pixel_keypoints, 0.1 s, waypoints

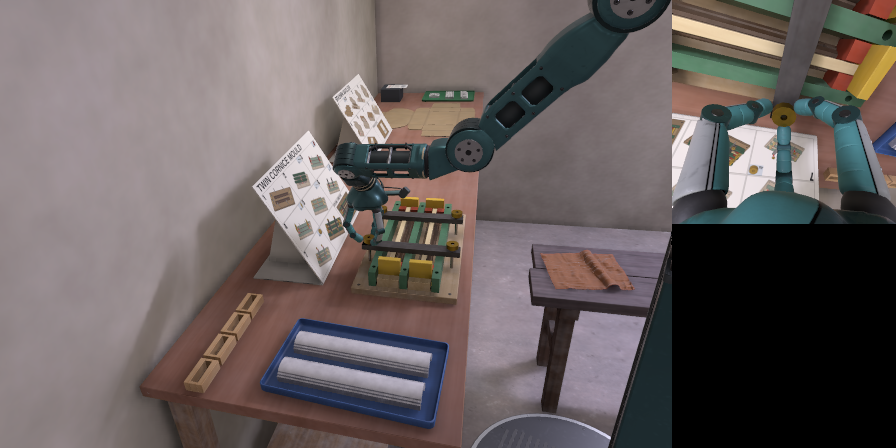R 85 33 1218, 7 88 47, -54 43 -72, 31, tips 0 -24 151, 20 11 151, -20 12 151. Base. Camera 701, -8 -88 -47

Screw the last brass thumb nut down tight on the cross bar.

R530454499531509506533526493t500499501i503501501m498501501 B500500500
